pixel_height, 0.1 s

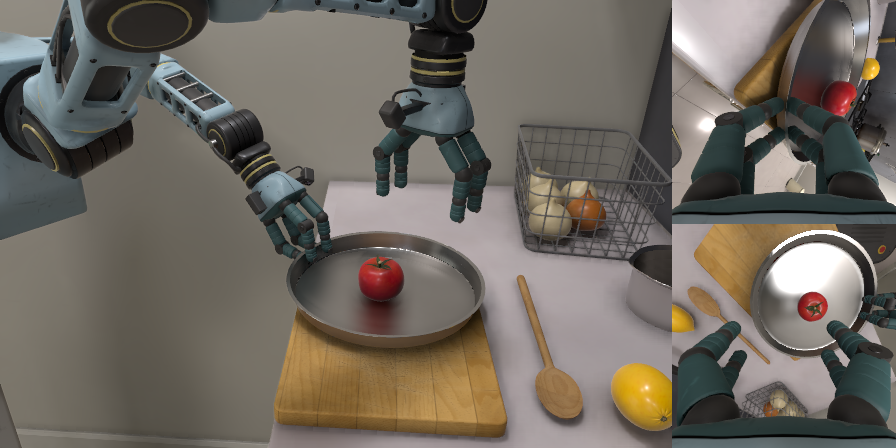R 111 272 629, 0 100 0, -74 0 67, 89, tips 19 -53 131, 19 53 131, -19 52 131, -19 -53 131. L -32 425 758, 57 70 -44, 53 -72 -46, 0, tips 18 8 131, 19 -7 129, -19 -4 129, -19 10 131. Camera 466, 0 45 90, 100 0 0

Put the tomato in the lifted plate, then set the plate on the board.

R427192194500500500501t500500500i500500500m500500500r500500500 L313250043499500499502t500503500i500497500m500497500r500503500
